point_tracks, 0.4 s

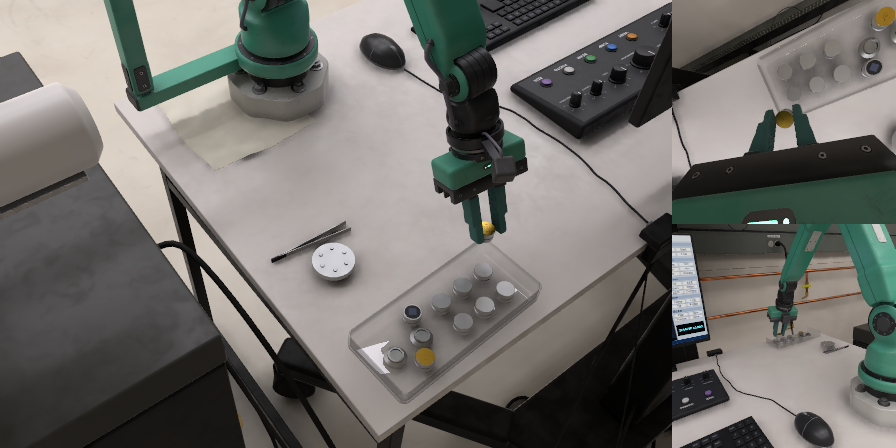R 202 5 922, 22 82 53, -88 40 -24, 24. Camera 781, 1 -64 -77
0: (476.2, 148.2, 0.858)
1: (500.4, 220.3, 0.927)
2: (472.8, 233.7, 0.917)

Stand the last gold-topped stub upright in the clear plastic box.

0: (419.7, 189.7, 0.807)
1: (440.4, 268.0, 0.873)
2: (416.2, 278.8, 0.861)
